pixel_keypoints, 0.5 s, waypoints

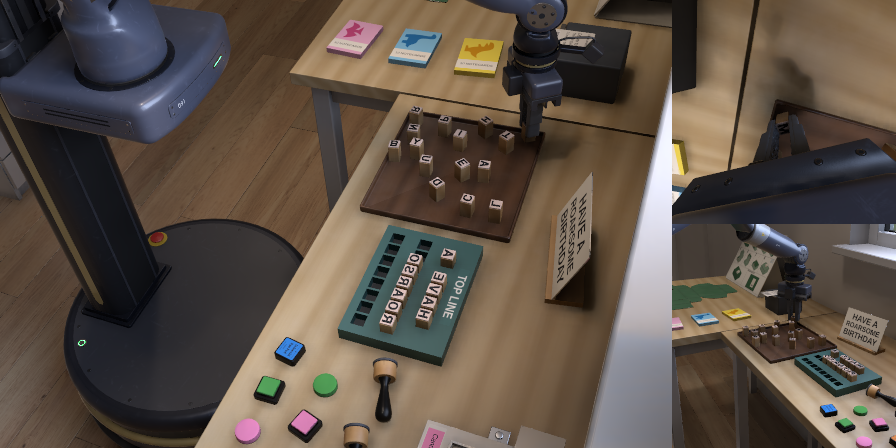R 312 -161 1270, 11 69 72, 19 70 -69, 17. Base. Camera 869, -10 -69 -72

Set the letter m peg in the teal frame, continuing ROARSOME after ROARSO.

R689229456682322454688333463 B500500500
